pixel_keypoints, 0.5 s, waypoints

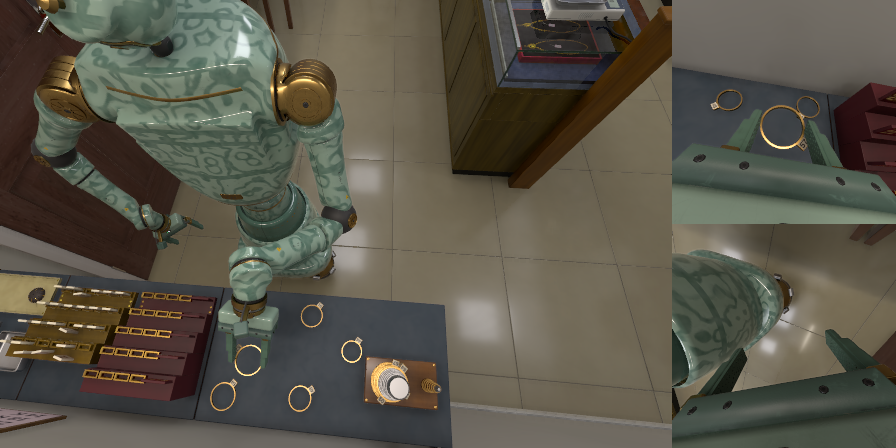R -591 40 1213, 27 31 91, -86 51 9, 110. L -188 286 649, -10 95 29, -99 -14 10, 60. Base. Camera 1650, -4 -40 -92

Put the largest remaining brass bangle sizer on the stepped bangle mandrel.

R329500500 L484634304465722310507723317 B500500500
